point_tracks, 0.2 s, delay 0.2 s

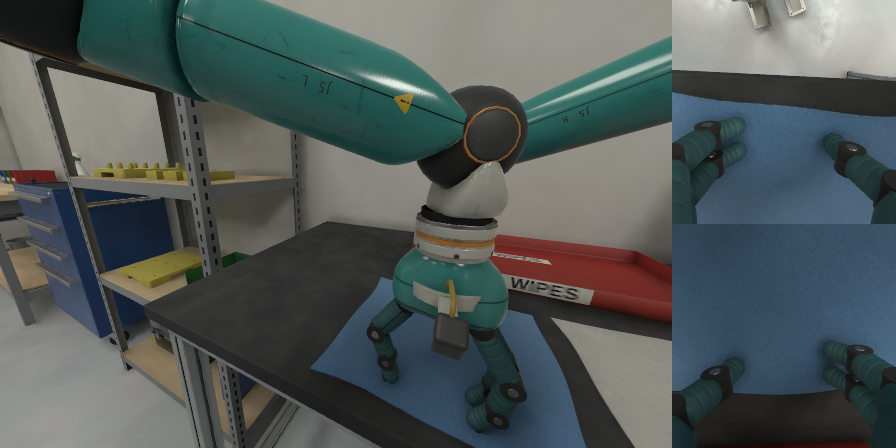R 190 121 389, -1 97 26, -88 -13 46, 64, tips 0 -41 145, 12 39 147, -12 40 146. L 97 164 228, 0 97 25, -89 -11 43, 63, tips 0 41 146, 12 -39 146, -12 -39 146. Base. Head 5 15. Camera 234, 0 -97 -26
0: (454.6, 226.4, 0.357)
1: (472.3, 299.8, 0.370)
2: (419.0, 286.5, 0.408)
3: (0.000, -0.041, 0.145)
4: (0.012, 0.039, 0.147)
5: (-0.012, 0.040, 0.146)
10: (445.0, 277.5, 0.198)
11: (389.7, 368.0, 0.246)
12: (477.6, 402.7, 0.211)
13: (0.000, 0.041, 0.146)
14: (0.012, -0.039, 0.146)
15: (-0.012, -0.039, 0.146)
base: (0.000, 0.000, 0.000)
head: (0.088, 0.262)

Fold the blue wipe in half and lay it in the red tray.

0: (454.4, 228.2, 0.358)
1: (469.3, 300.7, 0.372)
2: (421.5, 288.8, 0.407)
3: (0.000, -0.042, 0.146)
4: (0.012, 0.034, 0.147)
5: (-0.012, 0.035, 0.146)
10: (444.9, 280.3, 0.199)
11: (398.9, 373.2, 0.243)
12: (462.2, 399.1, 0.217)
13: (0.000, 0.033, 0.146)
14: (0.012, -0.032, 0.146)
15: (-0.012, -0.032, 0.146)
